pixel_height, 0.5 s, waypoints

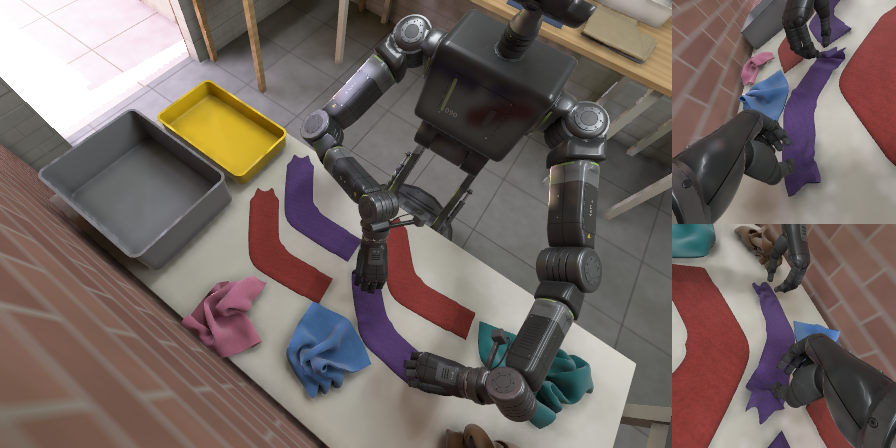R 158 833 239, 0 100 -1, 0 -1 -100, 20, tips 15 29 124, 21 64 126, 4 64 125, -12 65 122, -27 67 109. L 267 833 21, -2 100 1, 94 2 -33, 20, tips 14 -30 124, 22 -64 126, 3 -64 126, -12 -64 122, -27 -66 109. Base. Camera 892, 6 90 42, 100 -7 0

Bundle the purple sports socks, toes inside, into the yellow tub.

R372279057500500500514t500493500i500507500m501507500r500507500l500506500 L420364055500500500513t501507501i499494499m501493500r500493500l500493500 B499500500
